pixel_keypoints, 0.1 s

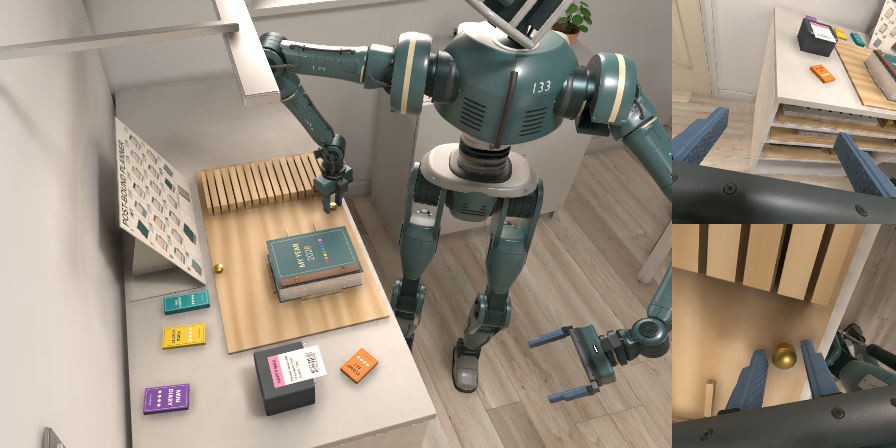R -10 -54 1692, -2 70 72, 73 -48 49, 35. L 422 296 1185, -89 36 27, -12 -76 64, 110. Base. Camera 1199, 2 -70 -72

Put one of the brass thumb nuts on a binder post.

R496425501488479500504464503 L765689500 B500500500
